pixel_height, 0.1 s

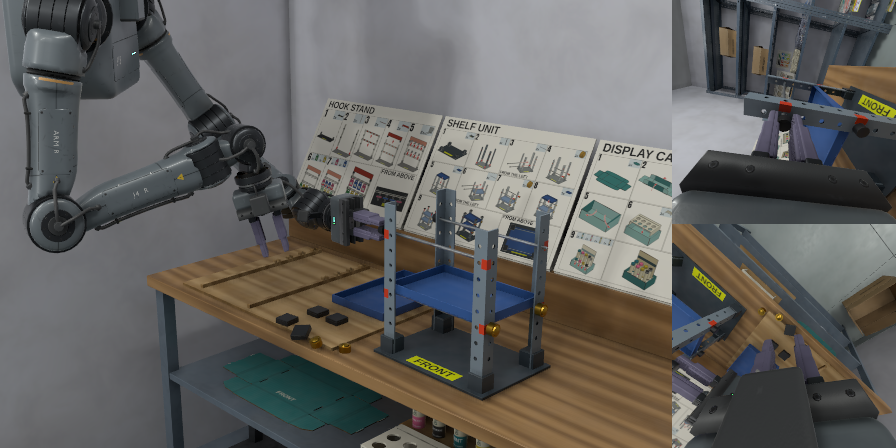R -123 529 1632, 25 97 1, -97 25 -6, 30. L 81 507 1671, 66 -1 -76, 1 100 -1, 19. Base. Camera 754, 0 28 96, 100 1 0

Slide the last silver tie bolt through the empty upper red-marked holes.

R274246226 L381228248500500500482 B500500500
